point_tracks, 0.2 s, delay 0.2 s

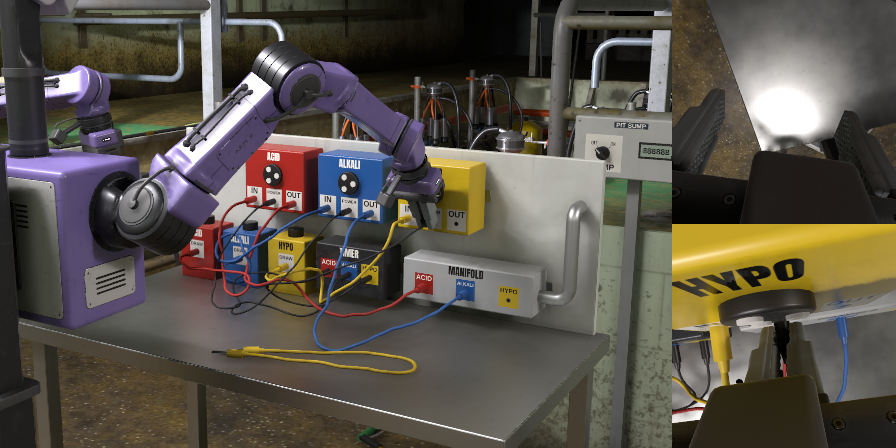R 177 -8 1860, 28 71 64, 86 12 -50, 11. L -469 -76 1977, 15 94 31, 55 18 -82, 94. Base. Camera 610, 0 -98 -22
0: (411.6, 173.2, 1.783)
1: (418.7, 218.2, 1.867)
2: (433.0, 220.0, 1.852)
10: (95.8, 130.0, 1.940)
11: (118.9, 190.4, 1.930)
12: (99.3, 182.2, 2.023)
base: (0.000, 0.000, 0.000)

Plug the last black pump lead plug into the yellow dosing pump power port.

0: (410.8, 175.0, 1.782)
1: (421.3, 219.0, 1.867)
2: (430.5, 220.2, 1.856)
10: (98.0, 130.6, 1.944)
11: (120.7, 190.9, 1.934)
12: (101.1, 182.8, 2.027)
base: (0.000, 0.000, 0.001)
